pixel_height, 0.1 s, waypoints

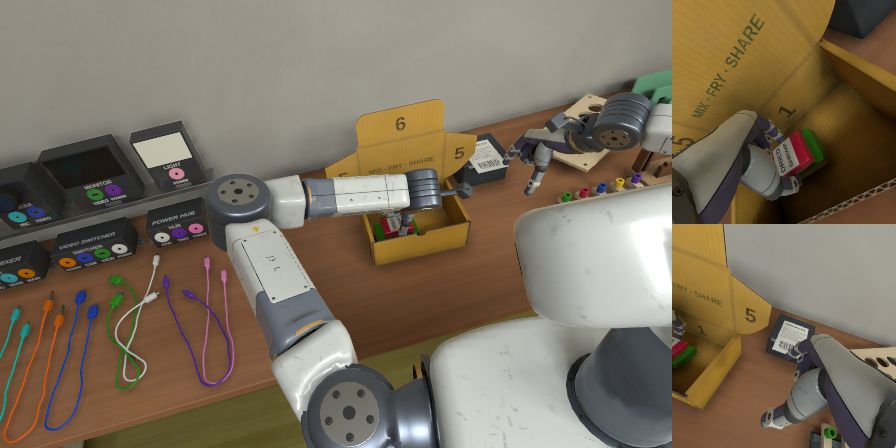R 311 601 650, -37 93 -6, -17 -1 99, 59, tips 15 -3 125, 15 97 126, 6 44 74, -10 41 66, -22 40 59. L 47 695 622, -17 98 -3, 17 0 -99, 32, tips 15 -14 124, 15 -78 126, 6 -45 63, -10 -42 56, -22 -42 51. Base. Camera 736, -10 73 67, 99 14 0

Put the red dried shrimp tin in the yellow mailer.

R517172136500500499499t500501500i500500500m500500500r500500500l501500499 L396223042500500500517t500515500i500484500m500501505r500501504l500501504 B500500500
